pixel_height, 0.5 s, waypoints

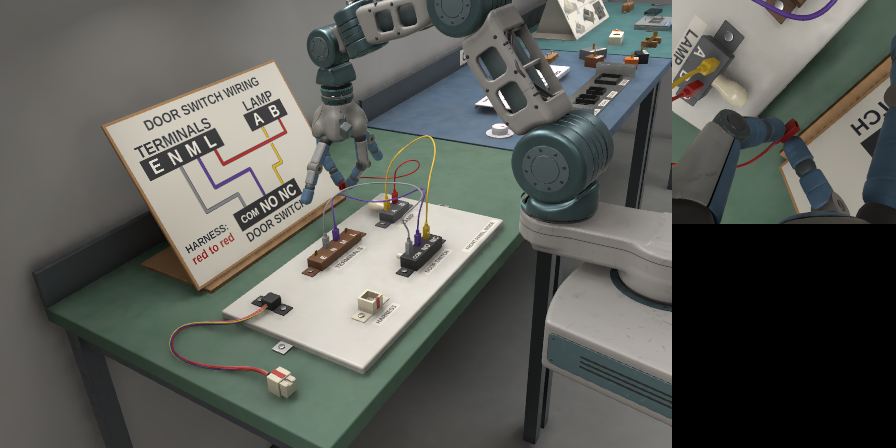R -24 521 1160, 1 100 0, -79 1 61, 6, tips 0 -12 157, 115 0 145, 0 13 157, -115 0 145. Base. Camera 601, -4 47 88, 100 8 0

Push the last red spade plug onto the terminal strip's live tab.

R321206067500496500494t500503499i500500500m500497498r500500500 B500500500
